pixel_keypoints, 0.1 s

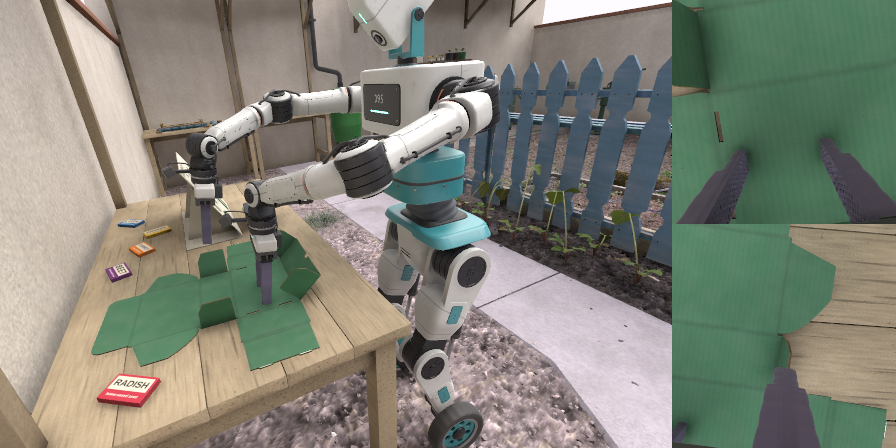R -362 43 955, -8 94 34, -36 -35 87, 0. L -186 171 875, -5 93 36, -35 -35 87, 74. Base. Camera 510, -8 -91 -40

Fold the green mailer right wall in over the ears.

R358474498358537494358532495 L428545510427592512434624504 B500500500
